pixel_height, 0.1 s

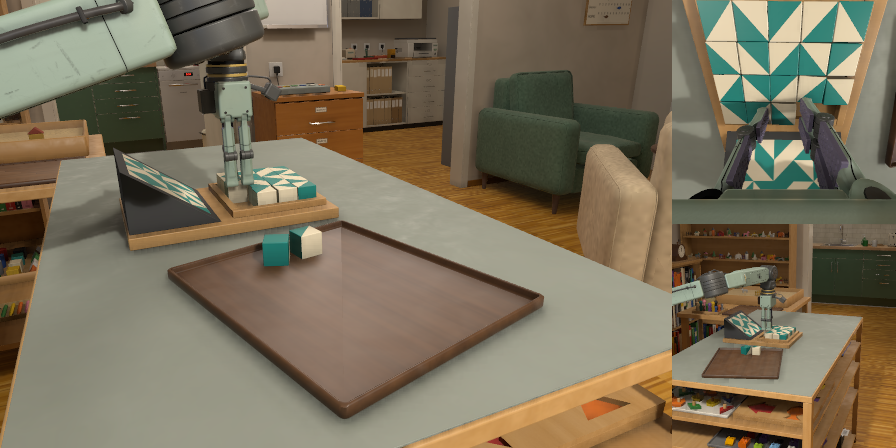R -172 202 858, 0 100 0, 41 0 -91, 39. Base. Camera 272, -1 33 94, 100 2 0

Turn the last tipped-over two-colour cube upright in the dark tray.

R234163084 B500500500
